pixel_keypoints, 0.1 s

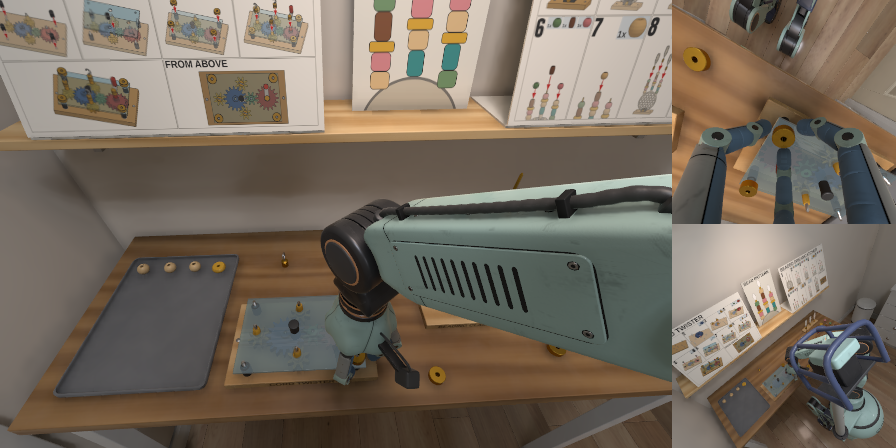R 33 206 457, 0 74 67, -100 2 -2, 34, tips 0 -25 146, 22 13 146, -22 13 147. Base. Head -3 42. Camera 518, 0 -74 -67

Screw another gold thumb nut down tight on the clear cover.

R523633499535678523504707476t500500499i500500500m500500499 B500500500
